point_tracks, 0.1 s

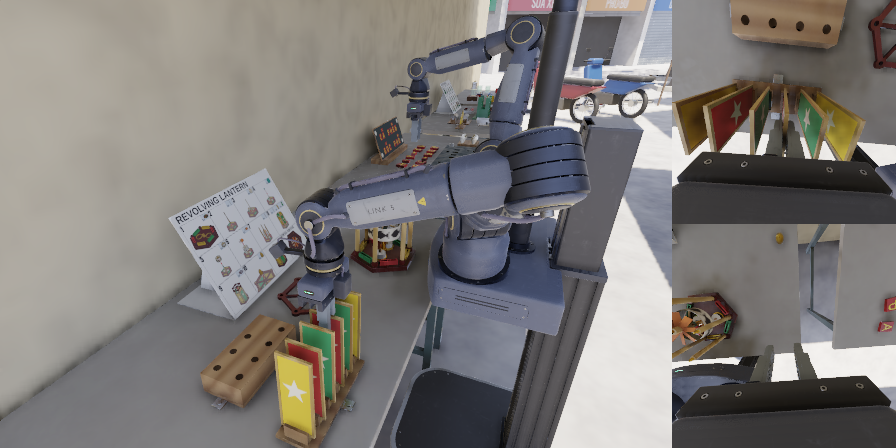R 280 -306 1351, 2 90 44, 43 -40 81, 28. L -17 185 711, 2 91 42, 42 -39 82, 4. Base. Camera 1460, -2 -90 -43
0: (417.2, 100.5, 1.298)
1: (413.0, 137.5, 1.331)
2: (416.5, 134.5, 1.370)
10: (323.3, 267.7, 0.661)
11: (328.5, 319.3, 0.721)
12: (322.7, 327.2, 0.702)
base: (0.000, 0.000, 0.000)

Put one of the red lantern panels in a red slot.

10: (323.2, 264.9, 0.658)
11: (327.9, 317.6, 0.717)
12: (323.1, 324.1, 0.701)
